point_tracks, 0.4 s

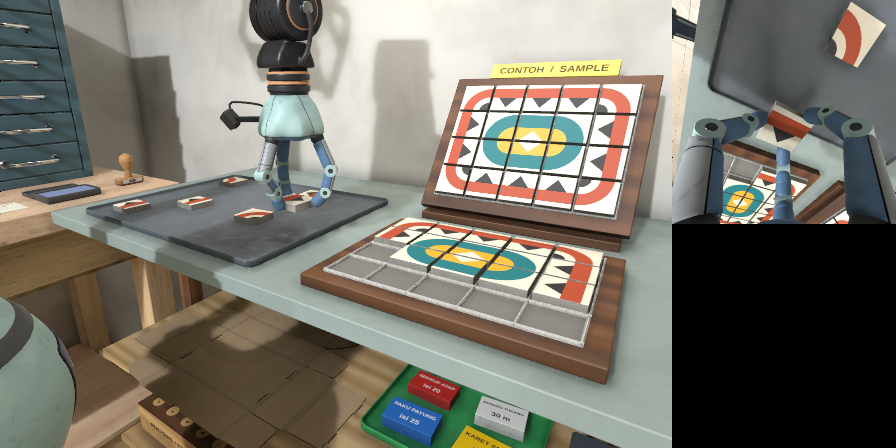R -64 -40 630, 1 94 33, 62 -26 74, 49, tips 0 -29 145, 30 16 146, -30 16 146. Base. Camera 229, -1 -95 -31
0: (289.2, 114.4, 0.591)
1: (276.4, 201.5, 0.605)
2: (307.9, 191.7, 0.656)
3: (0.000, -0.029, 0.145)
4: (0.030, 0.016, 0.146)
5: (-0.030, 0.016, 0.146)
base: (0.000, 0.000, 0.000)

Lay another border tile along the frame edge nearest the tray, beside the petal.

0: (344.8, 124.4, 0.532)
1: (333.4, 219.3, 0.551)
2: (356.4, 209.6, 0.591)
3: (0.000, -0.012, 0.138)
4: (-0.001, 0.004, 0.132)
5: (0.001, 0.004, 0.132)
